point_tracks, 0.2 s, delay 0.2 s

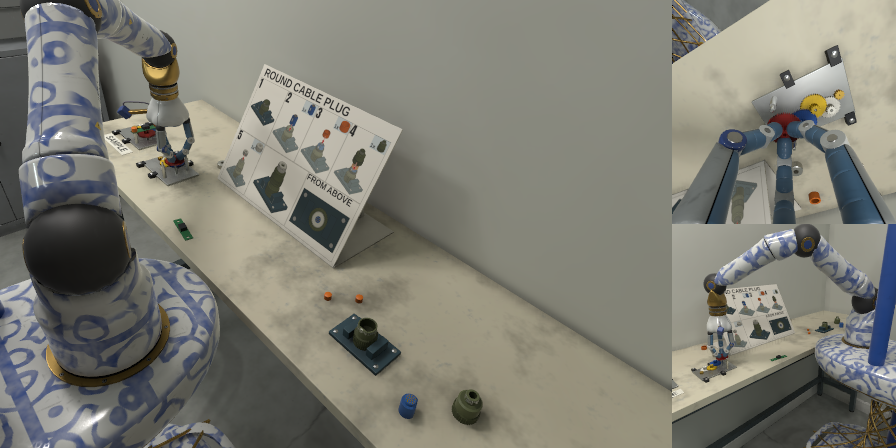R -395 -169 1085, -9 79 61, 20 -58 79, 8, tips 0 -11 146, 11 6 147, -10 6 147. Base. Camera 612, 9 -79 -60
0: (165.9, 107.1, 1.012)
1: (170.0, 156.4, 1.074)
2: (175.6, 151.1, 1.096)
3: (0.000, -0.011, 0.146)
4: (0.011, 0.006, 0.147)
5: (-0.010, 0.006, 0.147)
base: (0.000, 0.000, 0.000)

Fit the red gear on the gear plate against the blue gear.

0: (166.7, 110.3, 1.014)
1: (171.2, 158.3, 1.080)
2: (175.0, 154.4, 1.096)
3: (0.000, -0.008, 0.145)
4: (0.006, 0.003, 0.145)
5: (-0.006, 0.005, 0.145)
